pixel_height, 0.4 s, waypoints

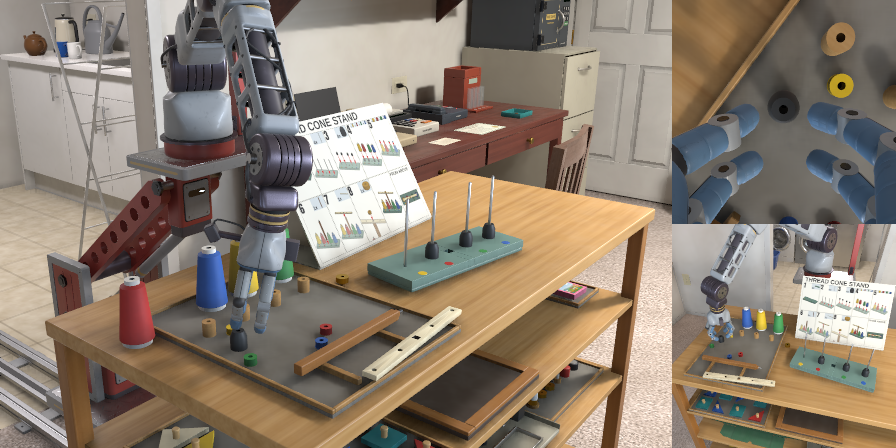R -134 502 1049, -20 98 0, 0 0 100, 31, tips 19 -24 147, 18 24 147, -18 24 146, -18 -24 146. Base. Camera 564, 0 32 95, 100 0 0

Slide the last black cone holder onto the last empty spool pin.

R250335027500500500501t500500500i500500500m500500500r500500500 B500500500
